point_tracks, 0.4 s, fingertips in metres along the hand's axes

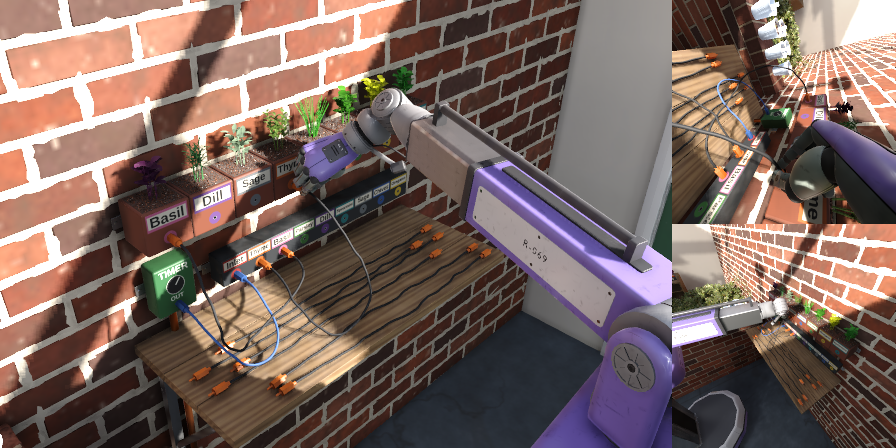R -53 -69 1283, -40 42 81, -76 34 -55, 0, tips 16 42 122, 16 60 121, 6 36 85, -8 30 75, -17 31 67. Base. Camera 878, 0 -85 -53
0: (332.2, 157.0, 1.185)
1: (311.9, 186.3, 1.288)
2: (303.9, 189.4, 1.277)
3 thumb: (0.016, 0.042, 0.122)
4 index: (0.016, 0.060, 0.121)
5 middle: (0.006, 0.036, 0.085)
6 ring: (-0.008, 0.030, 0.075)
7 little: (-0.017, 0.031, 0.067)
base: (0.000, 0.000, 0.000)

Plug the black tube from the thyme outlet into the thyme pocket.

0: (330.0, 154.5, 1.189)
1: (309.9, 184.0, 1.293)
2: (301.9, 187.1, 1.282)
3 thumb: (0.017, 0.056, 0.117)
4 index: (0.018, 0.049, 0.119)
5 middle: (0.006, 0.034, 0.080)
6 ring: (-0.008, 0.029, 0.069)
7 little: (-0.016, 0.030, 0.060)
